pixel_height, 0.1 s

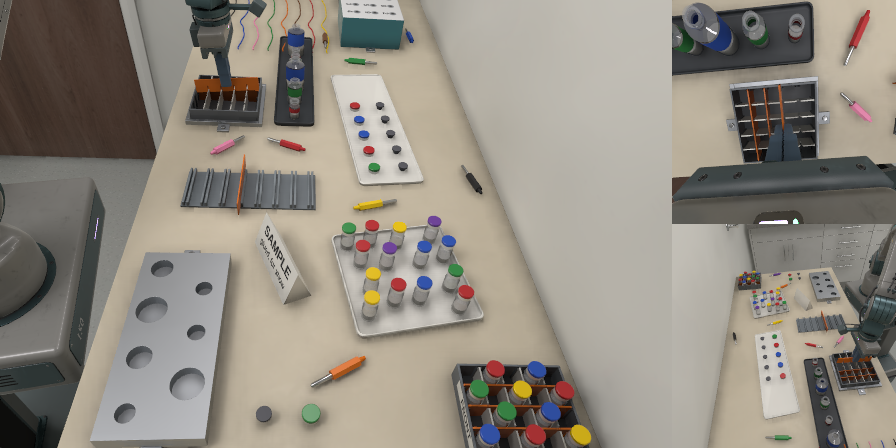R -186 517 887, 10 100 1, 5 0 -100, 1. Camera 587, 5 72 69, 100 -7 0

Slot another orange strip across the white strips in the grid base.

R225079067500500500499
